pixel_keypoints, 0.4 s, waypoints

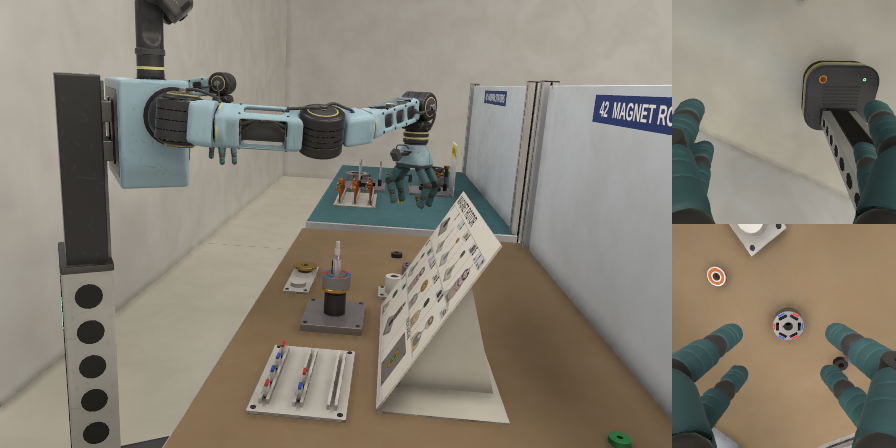R 182 -60 1412, -4 97 24, -77 -18 61, 59, tips 19 -38 131, 19 38 131, -19 38 131, -19 -38 131. L -348 -205 1798, -5 97 24, 43 24 -87, 112, tips 19 66 131, 19 -66 131, -19 -66 131, -19 66 131. Base. Camera 1314, 5 -97 -23

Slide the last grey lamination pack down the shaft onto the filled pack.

R579390509591467507561459510t500500500i500500499m500500500r500500500 L389343507394406507383397506 B545531495
